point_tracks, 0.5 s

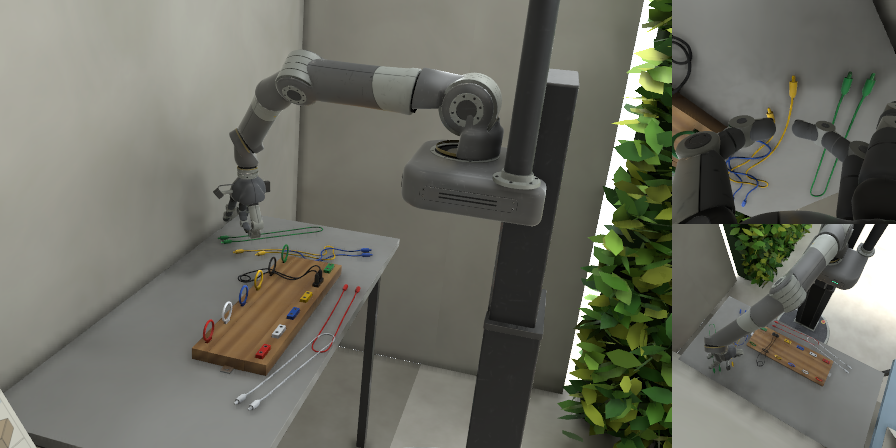R -252 27 2038, -2 93 38, -45 -34 83, 18, tips 0 -22 157, 30 122 159, 0 20 160, -30 124 157. Base. Camera 851, 6 -93 -37
0: (247.4, 193.4, 1.993)
1: (250.9, 234.5, 2.023)
2: (246.4, 229.9, 2.054)
3: (0.000, -0.022, 0.157)
4: (0.030, 0.122, 0.159)
5: (0.000, 0.020, 0.160)
6: (-0.030, 0.124, 0.157)
base: (0.000, 0.000, 0.000)

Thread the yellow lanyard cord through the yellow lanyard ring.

0: (246.0, 199.5, 2.011)
1: (247.1, 240.4, 2.038)
2: (244.0, 235.5, 2.072)
3: (0.000, -0.023, 0.158)
4: (0.030, 0.126, 0.156)
